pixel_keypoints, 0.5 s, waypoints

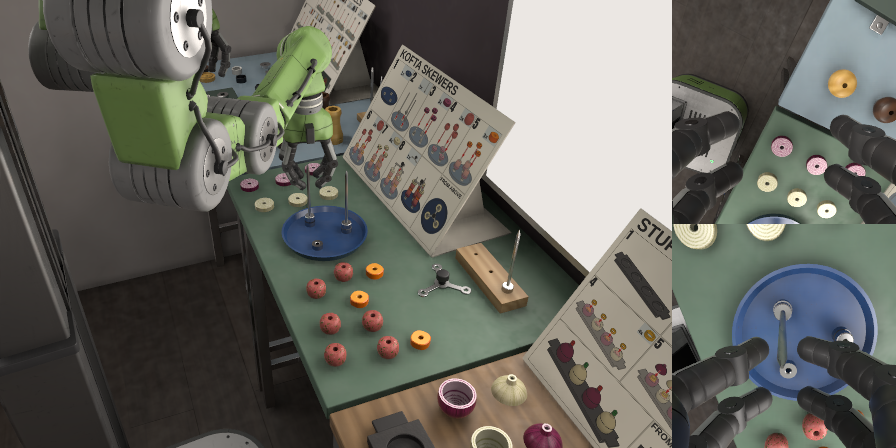R -52 -91 1236, 1 80 60, 99 -10 12, 17, tips 19 -17 147, 18 16 146, -18 16 147, -18 -16 147. L -291 -329 1382, 1 80 60, 70 -44 57, 56, tips 18 36 146, 18 -36 146, -18 -35 146, -18 36 146. Base. Camera 795, -1 -80 -59

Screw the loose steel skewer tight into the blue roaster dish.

R471347501467431499482427502t500499500i500499500m500499500r500500500 L359193500380268499354281501t500500500i500500500m500499500r500501500 B500500500
